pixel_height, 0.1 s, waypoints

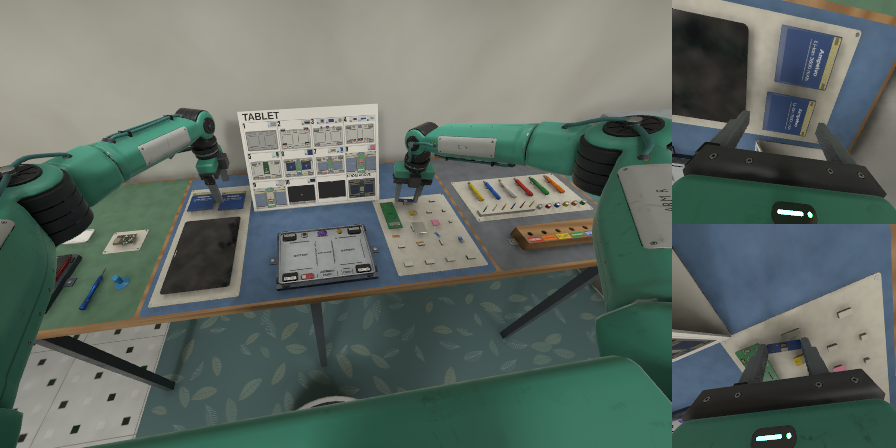R 229 545 613, 0 100 0, 100 0 -9, 49. L -361 509 619, 0 100 -1, -13 1 99, 98. Base. Camera 573, 0 74 67, 100 0 0

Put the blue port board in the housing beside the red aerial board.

R403197037500501500498 L221187064500498500500 B500500500
